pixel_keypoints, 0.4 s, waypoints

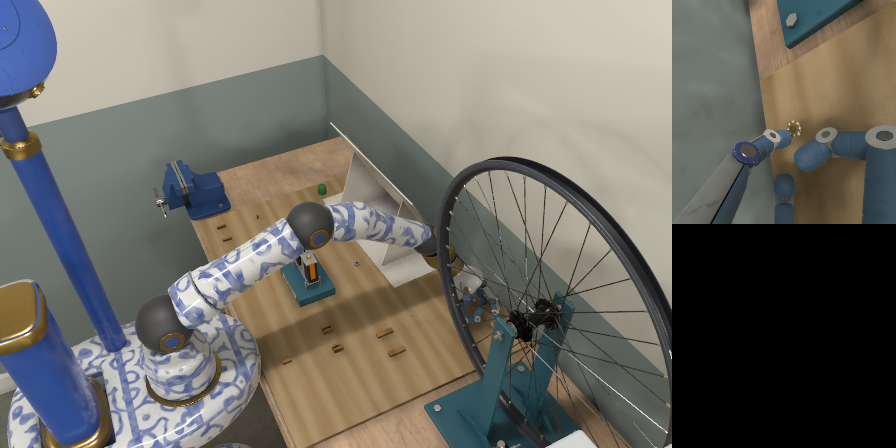R 376 216 1396, 66 72 21, -60 34 72, 9, tips 0 0 147, 16 10 108, -16 10 108. Base. Camera 1140, -4 -75 -66

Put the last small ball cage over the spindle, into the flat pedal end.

R628584497664634495652640499i500500500m500500500 B500500500
